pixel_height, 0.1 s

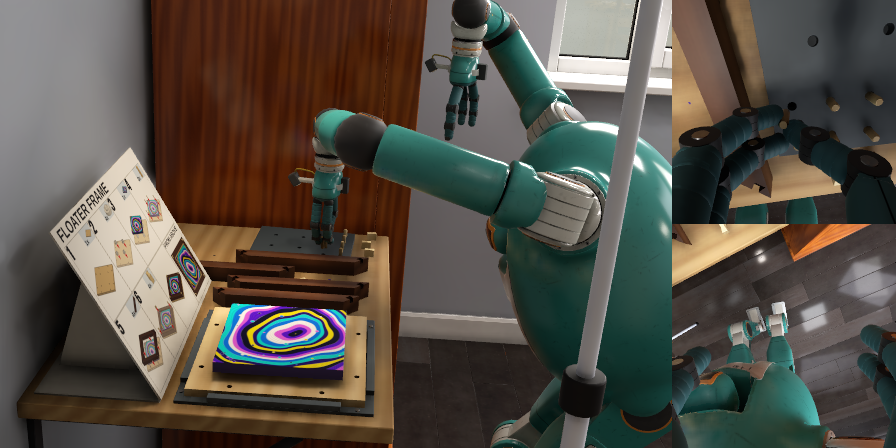R 276 453 1750, 0 100 0, 41 0 91, 113, tips 0 -65 145, 12 64 147, -12 65 146. L 13 679 1665, 0 100 0, 30 0 95, 0, tips 0 8 145, 12 -9 147, -12 -3 145. Base. Camera 736, 2 36 93, 100 -5 0

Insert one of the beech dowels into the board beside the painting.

R457125283500500500499t500500500i500499500m500500500 L317229084500472500500t500496498i500507497m500501500 B500500500
